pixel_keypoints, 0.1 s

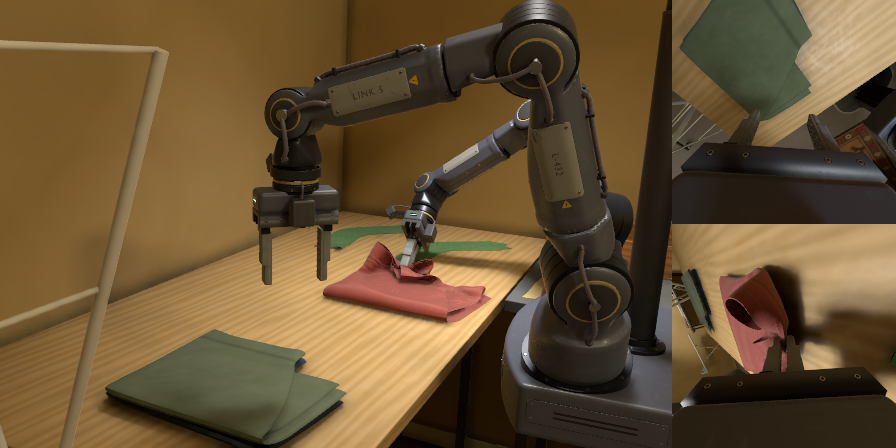R 165 97 1637, -34 82 -45, 30 55 78, 7. L -58 69 971, -2 97 24, 95 -5 30, 68. Base. Camera 507, 3 -97 -23

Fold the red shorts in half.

R582497500566551495570566506 L459447500
